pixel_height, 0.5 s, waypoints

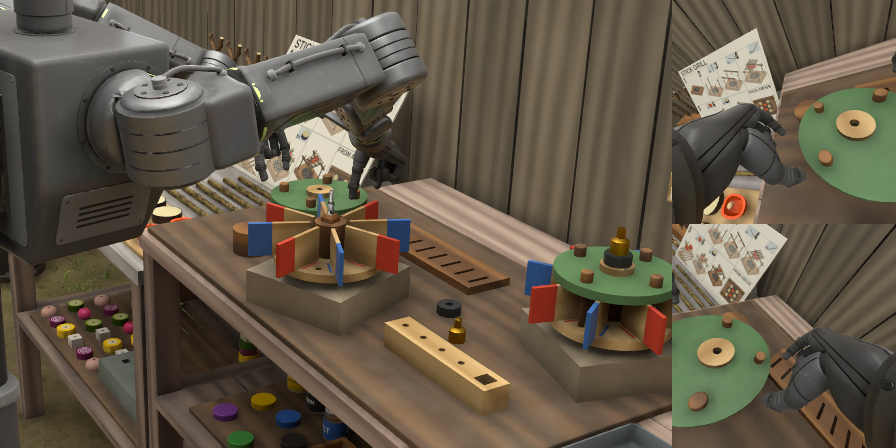R 66 588 1697, -20 97 15, 62 0 79, 36, tips 12 6 104, 13 72 105, 6 36 63, -8 34 55, -18 33 50. L -85 595 1801, 23 97 -13, -50 0 -87, 36, tips 13 -6 105, 13 -73 105, 6 -37 62, -8 -34 55, -17 -33 50. Base. Camera 705, 1 36 93, 100 -3 0

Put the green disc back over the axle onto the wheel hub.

R365191110501500500499t500500500i500500500m500500500r500500500l501500500 L273168110500501500499t500499500i500500500m500500499r500500500l500500500 B500500500
